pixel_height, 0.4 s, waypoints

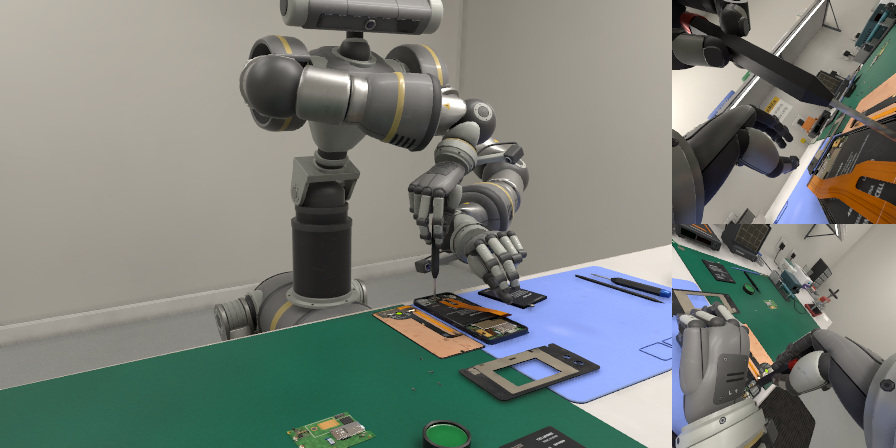R 148 193 744, -9 99 -10, -64 -13 -76, 1, tips 13 33 104, 21 47 106, 4 46 105, -8 36 47, -19 35 43. L 226 242 657, 30 57 -76, 15 77 63, 19, tips 13 -24 104, 20 -55 105, 6 -55 105, -8 -34 56, -18 -32 50. Camera 298, 0 23 97, 100 0 0

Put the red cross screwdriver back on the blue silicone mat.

R436233110500500500499t501510496i498493497m501495498r500500500l500500500 L506289055500500500501t500501500i501500500m500500500r500500500l500500500
